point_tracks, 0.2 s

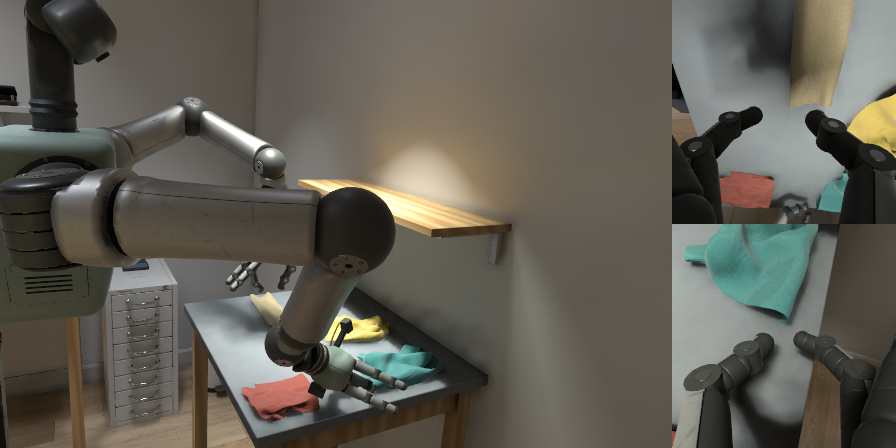R 51 326 972, 58 52 63, 72 4 -70, 16, tips 0 -18 145, 23 99 132, 0 16 147, -23 99 132. L -166 156 1223, -7 97 23, 90 -4 43, 37, tips 0 28 145, 23 -103 129, 0 -26 146, -23 -103 129. Base. Camera 560, 7 -97 -22
0: (324.9, 364.1, 0.897)
1: (353.2, 381.2, 0.985)
2: (366.7, 386.2, 0.960)
3: (0.000, -0.018, 0.145)
4: (0.023, 0.099, 0.132)
5: (0.000, 0.016, 0.147)
6: (-0.023, 0.099, 0.132)
10: (271.8, 238.6, 1.196)
11: (280.6, 282.9, 1.235)
12: (259.2, 284.9, 1.211)
13: (0.000, 0.028, 0.145)
14: (0.023, -0.103, 0.129)
15: (0.000, -0.026, 0.146)
16: (-0.023, -0.103, 0.129)
base: (0.000, 0.000, 0.000)

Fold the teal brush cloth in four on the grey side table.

0: (327.1, 367.3, 0.900)
1: (355.1, 383.5, 0.989)
2: (369.0, 388.2, 0.963)
4: (0.023, 0.104, 0.128)
5: (0.000, 0.017, 0.147)
6: (-0.023, 0.102, 0.130)
10: (271.8, 238.7, 1.196)
11: (280.6, 283.0, 1.235)
12: (259.1, 285.0, 1.211)
13: (0.000, 0.028, 0.144)
14: (0.023, -0.102, 0.130)
15: (0.000, -0.027, 0.146)
16: (-0.023, -0.102, 0.130)
